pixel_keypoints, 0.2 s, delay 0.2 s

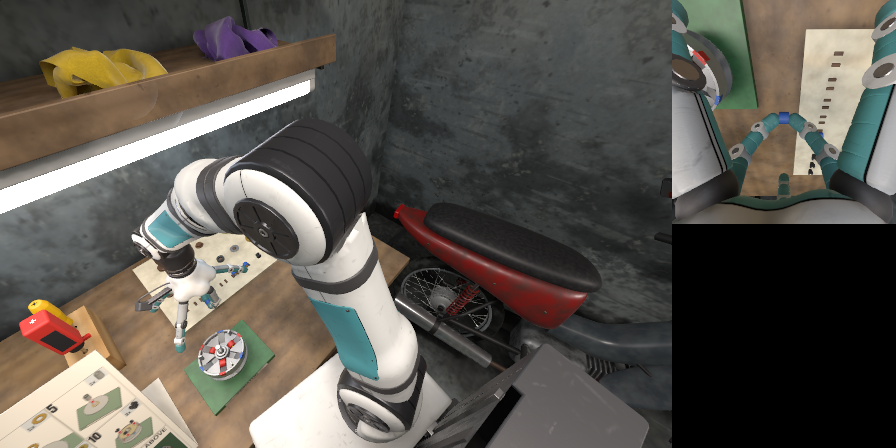R -329 198 683, -1 70 72, 9 -71 69, 150, tips 0 -119 127, 111 -37 129, 8 10 146, -69 95 129, -12 -5 146. Base. Camera 730, 0 -70 -71

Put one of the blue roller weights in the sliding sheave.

R348628348354723363384618372t500500500i500501500m496496497r500500500l505502497 B500500500
